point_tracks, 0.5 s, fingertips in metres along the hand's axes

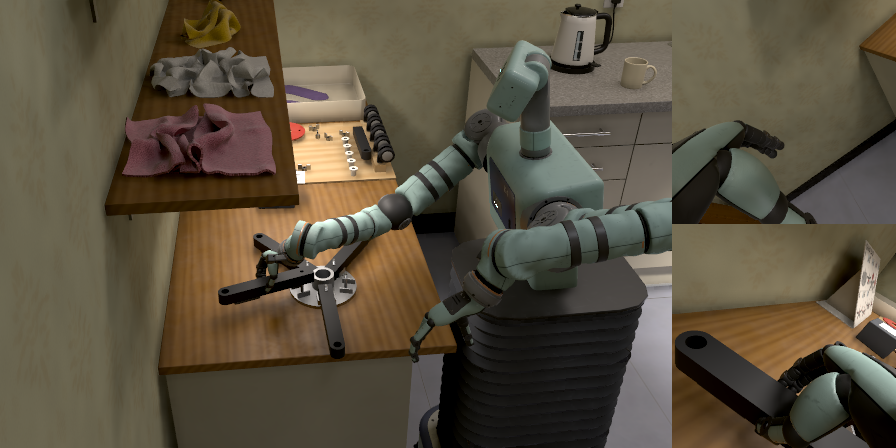R -173 143 1745, -30 88 37, -46 -47 75, 28, tips 14 18 105, 18 59 105, 4 60 105. L 175 203 1195, 0 84 54, 96 -15 24, 81, tips 13 10 103, 18 -89 104, 3 -90 105. Base. Camera 1123, 0 -84 -54
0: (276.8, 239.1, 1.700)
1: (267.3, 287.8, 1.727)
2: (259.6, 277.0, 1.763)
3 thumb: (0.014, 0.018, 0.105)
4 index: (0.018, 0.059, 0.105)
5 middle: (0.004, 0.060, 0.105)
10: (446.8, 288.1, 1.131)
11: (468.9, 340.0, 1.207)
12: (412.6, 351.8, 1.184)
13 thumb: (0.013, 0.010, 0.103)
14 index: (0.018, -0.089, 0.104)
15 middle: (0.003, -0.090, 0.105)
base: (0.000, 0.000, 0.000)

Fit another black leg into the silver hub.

0: (277.1, 242.0, 1.705)
1: (266.5, 288.9, 1.737)
2: (261.2, 281.4, 1.763)
3 thumb: (0.015, 0.041, 0.097)
4 index: (0.017, 0.044, 0.101)
5 middle: (0.004, 0.052, 0.103)
10: (446.7, 288.1, 1.131)
11: (468.9, 340.1, 1.207)
12: (412.6, 351.9, 1.183)
15 middle: (0.003, -0.089, 0.105)
